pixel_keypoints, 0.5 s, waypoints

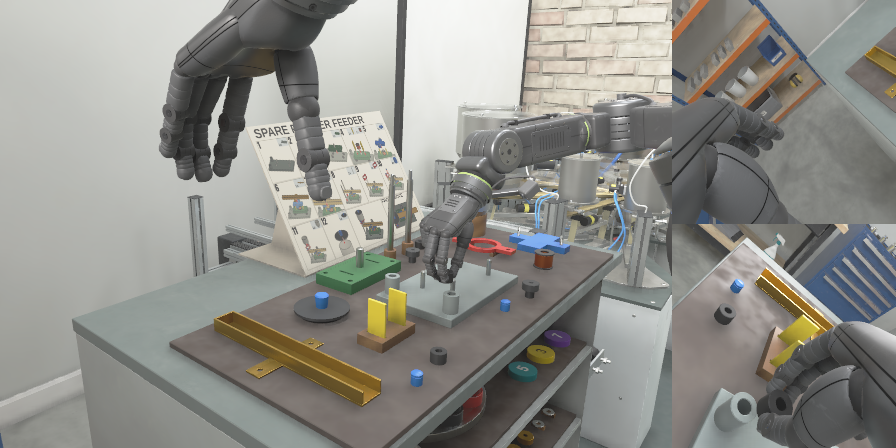R 167 72 846, -5 97 25, -76 12 -64, 13, tips 13 27 104, 20 53 105, 5 53 105, -8 34 48, -18 34 43. L -47 -33 361, 0 96 29, 75 19 -64, 81, tips 13 10 103, 18 -89 104, 3 -90 105, -11 -90 102, -24 -88 86. Base. Camera 397, 0 -96 -29

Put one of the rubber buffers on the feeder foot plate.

R625452556620561549612563560t500520493i499491497m499489495r500500500l500501499 L417129501 B500500500
